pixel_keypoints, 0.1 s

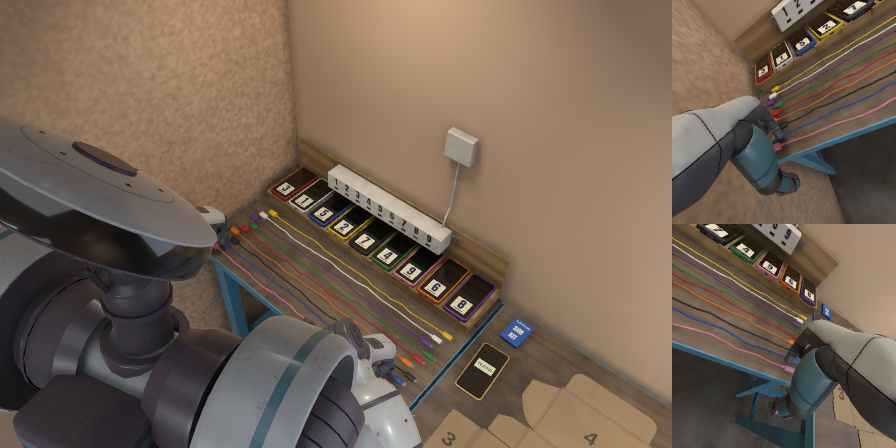R 73 342 1238, -5 77 64, 80 -35 48, 47, tips 22 12 152, 21 103 153, 8 55 93. L -336 67 1498, -9 73 68, -54 54 -65, 46, tips 22 -12 152, 22 -103 153, 8 -54 93. Base. Camera 1177, -1 -69 -72

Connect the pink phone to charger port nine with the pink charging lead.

R537682511519744510544721512t500500500i500500500m501500500 L375495510369555507386532510t500500500i500500500m500500501 B500500500
